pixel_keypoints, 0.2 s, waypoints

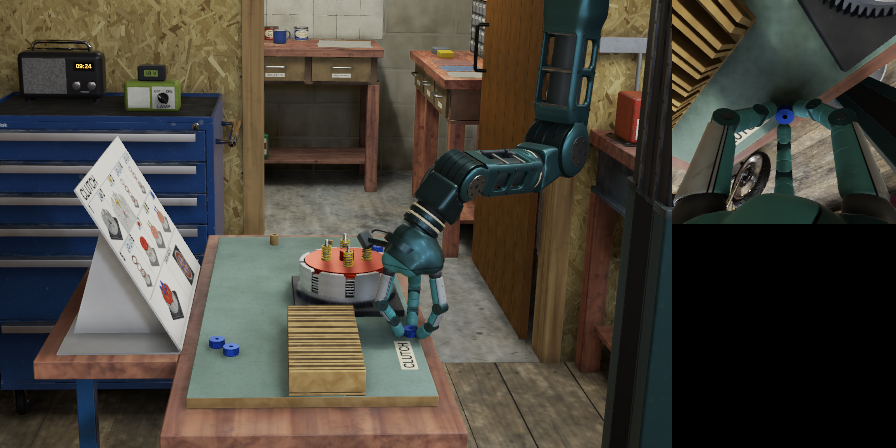R 114 156 1518, -2 96 27, 93 -8 36, 24, tips 0 -19 153, 18 11 152, -18 10 152. Base. Camera 597, 2 -96 -27

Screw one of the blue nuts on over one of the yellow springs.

R576539500565651502581648498t500505500i497499500m504498500 B500500500
